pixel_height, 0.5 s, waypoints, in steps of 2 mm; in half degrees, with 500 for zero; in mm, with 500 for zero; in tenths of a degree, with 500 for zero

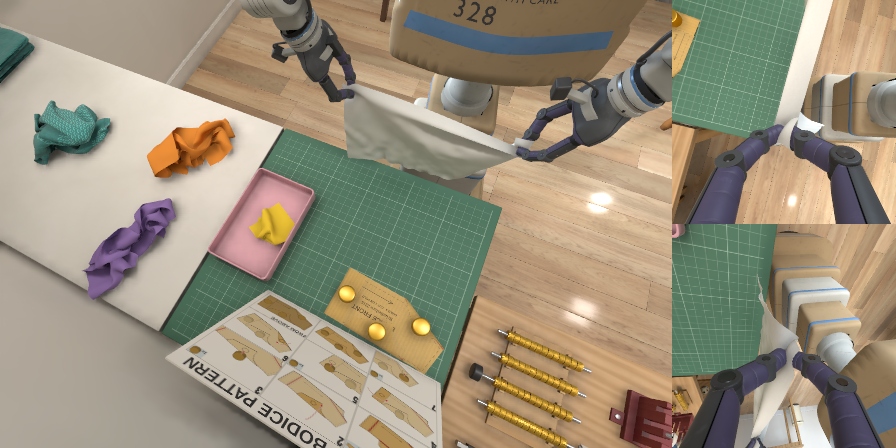R -9 491 454, 41 91 10, 25 -21 94, 0, tips 0 -4 146, 0 7 147. L 293 492 312, -36 92 13, 15 -8 98, 0, tips 0 6 146, 0 -5 148. Base. Camera 1522, -7 94 34, 100 7 0

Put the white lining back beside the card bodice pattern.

R327178445489512502500t500527483i500461473 L474235444509463519500t500475484i500539471
